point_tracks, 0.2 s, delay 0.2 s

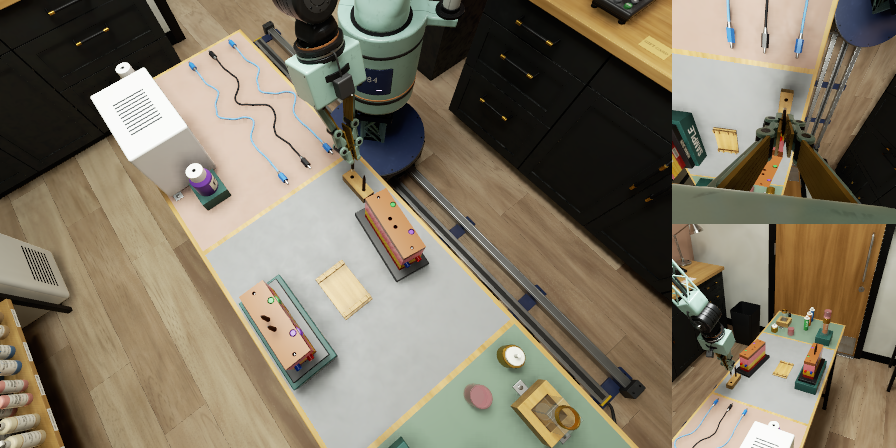R 32 -167 798, 25 59 77, 79 -58 19, 6. Base. Camera 815, -6 -37 -93
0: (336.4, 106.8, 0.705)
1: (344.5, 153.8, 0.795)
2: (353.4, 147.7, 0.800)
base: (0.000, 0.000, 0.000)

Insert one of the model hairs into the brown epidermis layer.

0: (353.4, 107.5, 0.621)
1: (360.3, 159.6, 0.711)
2: (368.3, 154.8, 0.714)
